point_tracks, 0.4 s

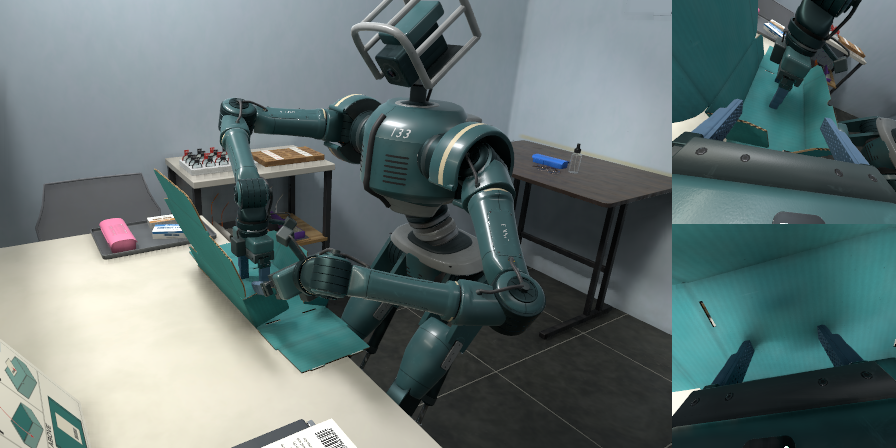R -183 130 1177, -4 93 37, 56 32 -76, 90. L -101 98 1029, -44 7 89, 82 -36 44, 109. Base. Camera 1374, 3 -93 -37
0: (251.6, 231.5, 1.134)
1: (242.2, 271.6, 1.219)
2: (264.1, 291.6, 1.136)
10: (307.9, 274.3, 0.922)
11: (311.3, 260.0, 1.058)
12: (253.9, 286.9, 1.001)
base: (0.000, 0.000, 0.000)

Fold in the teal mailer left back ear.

0: (251.6, 236.1, 1.138)
1: (242.5, 275.3, 1.225)
2: (264.4, 295.8, 1.141)
10: (321.4, 277.7, 0.943)
11: (324.1, 262.4, 1.078)
12: (268.6, 290.8, 1.024)
